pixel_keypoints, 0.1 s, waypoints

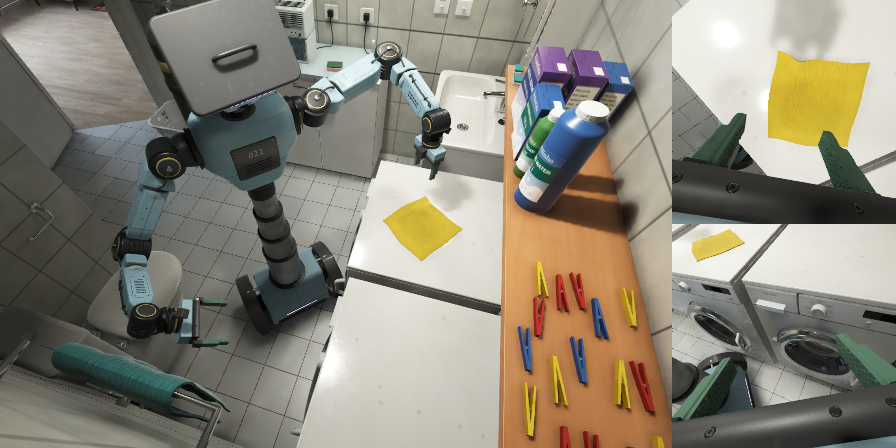R -332 289 992, 82 18 54, 24 75 -61, 110. L 327 -203 1240, 3 59 81, 47 70 -53, 80. Camera 1975, -3 -59 -81

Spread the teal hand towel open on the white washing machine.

R343643503386613501387675506 L593379500595429500579405500
